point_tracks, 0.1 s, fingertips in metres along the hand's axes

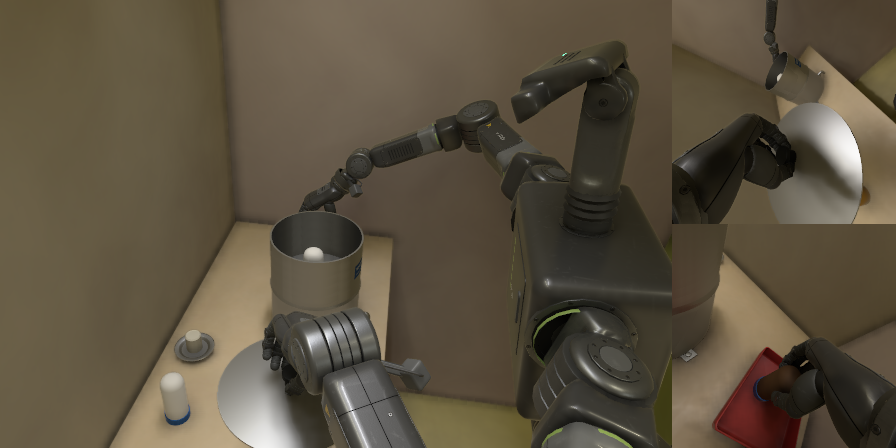R -50 17 1392, -5 85 53, -100 -2 -7, 34, tips 14 24 124, 20 73 125, 3 74 126, -12 65 121, -27 67 110. L -56 205 692, -37 74 57, -2 60 -80, 18, tips 13 -32 124, 21 -64 125, 4 -66 125, -12 -60 122, -28 -63 110. Base. Camera 854, 4 -84 -54
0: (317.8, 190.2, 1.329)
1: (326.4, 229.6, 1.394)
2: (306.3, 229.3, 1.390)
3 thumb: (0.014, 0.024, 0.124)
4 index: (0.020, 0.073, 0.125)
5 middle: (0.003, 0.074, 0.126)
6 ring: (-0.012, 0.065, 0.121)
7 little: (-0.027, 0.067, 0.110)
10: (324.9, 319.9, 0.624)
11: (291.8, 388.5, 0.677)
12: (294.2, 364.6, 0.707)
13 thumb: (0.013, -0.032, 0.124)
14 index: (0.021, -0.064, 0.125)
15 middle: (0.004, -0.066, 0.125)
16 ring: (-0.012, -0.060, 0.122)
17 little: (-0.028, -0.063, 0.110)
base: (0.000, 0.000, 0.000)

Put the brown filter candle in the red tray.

0: (317.2, 194.2, 1.335)
1: (323.1, 233.1, 1.400)
2: (308.7, 232.9, 1.397)
3 thumb: (0.017, 0.065, 0.106)
4 index: (0.020, 0.045, 0.116)
5 middle: (0.005, 0.055, 0.120)
10: (325.3, 319.7, 0.624)
11: (292.5, 383.5, 0.682)
12: (294.0, 368.8, 0.701)
13 thumb: (0.015, -0.043, 0.121)
14 index: (0.021, -0.054, 0.123)
15 middle: (0.004, -0.064, 0.124)
